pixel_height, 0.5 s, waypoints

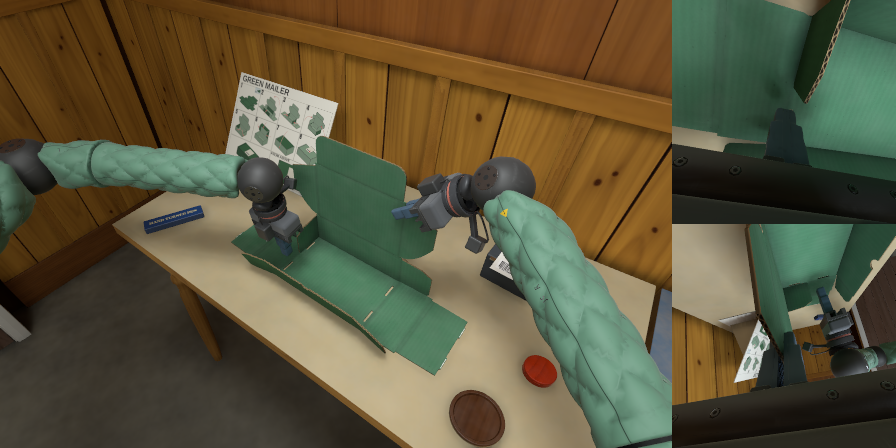R 112 493 552, -60 64 47, -62 0 -79, 3. L -131 658 613, 13 99 4, 78 -8 -62, 0. Base. Camera 697, -2 69 73, 100 2 0

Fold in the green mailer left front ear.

R399212200500500500497 L246241039486501501500 B500500500
